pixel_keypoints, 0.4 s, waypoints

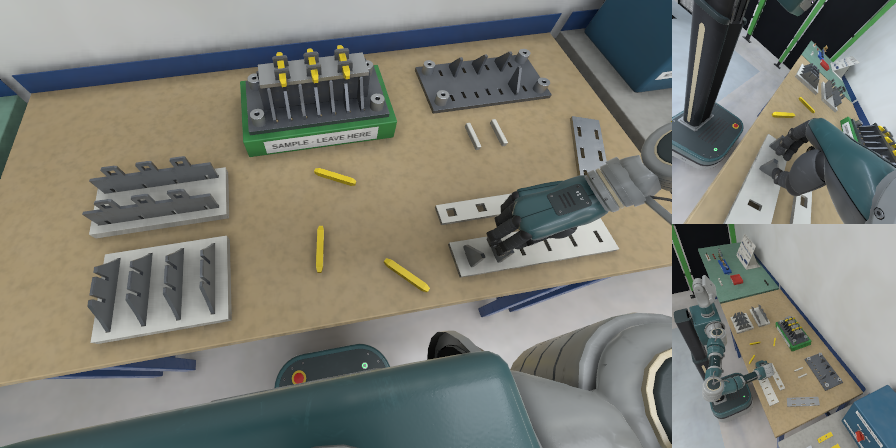R 287 34 510, -8 44 89, -98 12 -14, 18, tips 15 30 124, 23 63 125, 6 63 125, -10 40 66, -21 39 60. Base. Head -10 64. Camera 537, 0 -44 -90

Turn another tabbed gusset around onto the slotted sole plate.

R714491557673536544657540546t500503500i501500500m501500500r500500500l500500500 B500500500 E500499
